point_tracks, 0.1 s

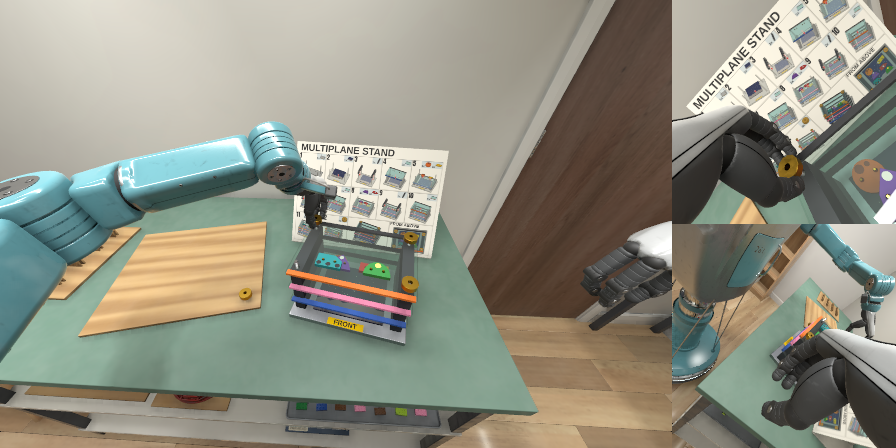R 389 96 318, 0 77 63, -100 -3 3, 26, tips 16 26 125, 24 67 126, 6 68 126. L -47 -13 538, 0 77 64, -26 61 -75, 23, tips 15 -27 124, 24 -65 125, 6 -65 125. Base. Head 4 39. Camera 507, 0 -77 -63
0: (708.6, 226.1, 0.242)
1: (636.8, 293.8, 0.317)
2: (601.6, 292.6, 0.318)
3: (0.016, 0.026, 0.125)
4: (0.024, 0.067, 0.126)
5: (0.006, 0.068, 0.126)
10: (311.5, 170.0, 0.462)
11: (311.7, 223.1, 0.522)
12: (317.7, 212.1, 0.554)
13: (0.015, -0.027, 0.124)
14: (0.024, -0.065, 0.125)
15: (0.006, -0.065, 0.125)
base: (0.000, 0.000, 0.000)
head: (0.072, 0.688)

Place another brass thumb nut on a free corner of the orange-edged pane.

0: (708.7, 226.1, 0.241)
1: (636.9, 293.8, 0.317)
2: (601.7, 292.6, 0.318)
10: (311.7, 170.3, 0.463)
11: (312.9, 221.2, 0.529)
12: (316.8, 214.0, 0.550)
13: (0.016, -0.038, 0.121)
14: (0.023, -0.059, 0.124)
15: (0.006, -0.060, 0.123)
head: (0.073, 0.688)
